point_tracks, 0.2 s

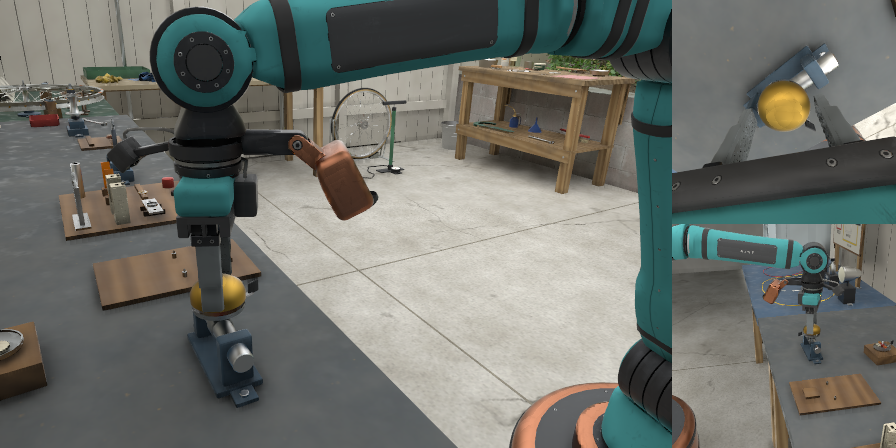R -125 60 531, -2 93 37, -9 -37 92, 65. Camera 356, 2 -93 -37
0: (208.2, 170.0, 0.486)
1: (211.0, 300.8, 0.491)
2: (221.2, 262.2, 0.570)

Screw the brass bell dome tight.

0: (207.7, 170.7, 0.486)
1: (210.2, 298.4, 0.497)
2: (221.4, 265.2, 0.564)
